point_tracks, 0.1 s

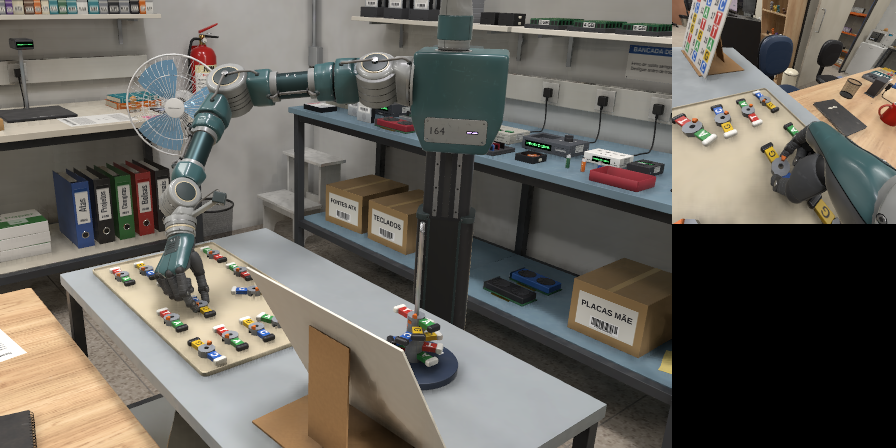R -268 152 1322, 38 91 17, -31 30 -90, 13, tips 15 27 124, 15 67 125, 6 43 73, -10 40 65, -21 39 59. Base. Camera 1457, 2 -94 -33
0: (172.9, 245.3, 1.301)
1: (202.6, 297.1, 1.337)
2: (194.3, 303.9, 1.307)
3: (0.015, 0.027, 0.124)
4: (0.015, 0.067, 0.125)
5: (0.006, 0.043, 0.073)
6: (-0.010, 0.040, 0.065)
7: (-0.021, 0.039, 0.059)
base: (0.000, 0.000, 0.000)

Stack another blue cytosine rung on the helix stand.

0: (172.7, 245.1, 1.300)
1: (200.8, 298.2, 1.330)
2: (195.8, 302.4, 1.312)
3: (0.016, 0.039, 0.121)
4: (0.017, 0.056, 0.122)
5: (0.006, 0.043, 0.070)
6: (-0.010, 0.040, 0.063)
7: (-0.021, 0.039, 0.056)
